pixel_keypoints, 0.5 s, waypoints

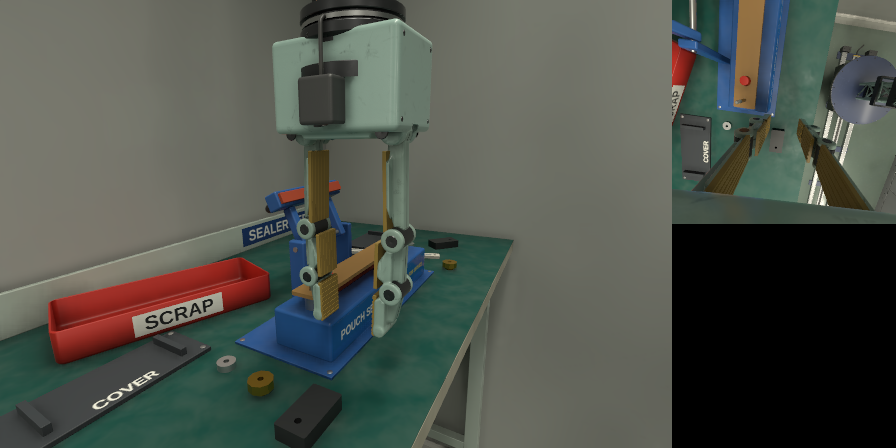R 18 76 366, 2 97 23, 85 11 -51, 54. Camera 257, -3 -97 -23

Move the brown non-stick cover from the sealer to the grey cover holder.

R540383766513519740568530758
